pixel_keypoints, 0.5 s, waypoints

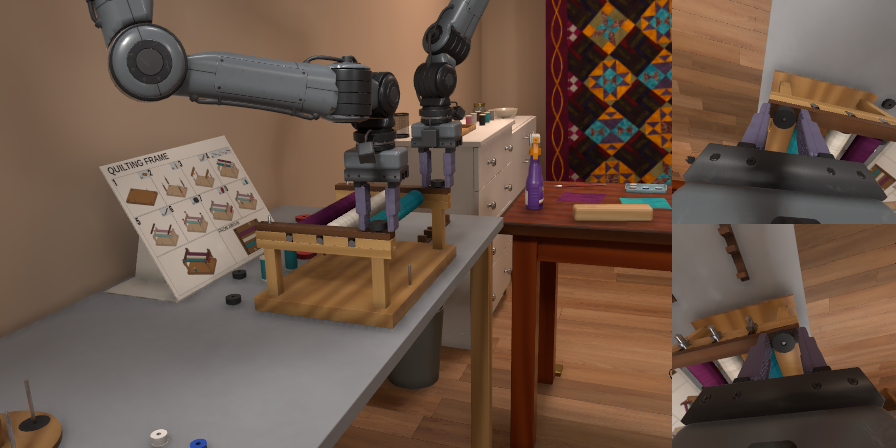R 214 -91 1386, 7 96 26, 87 7 -48, 39. L 71 -3 1092, 6 96 26, -92 -5 39, 39. Base. Camera 1262, -6 -96 -26

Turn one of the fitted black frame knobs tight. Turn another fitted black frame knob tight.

R599349500596433494604434507 L538389500536496493547496507 B500500500
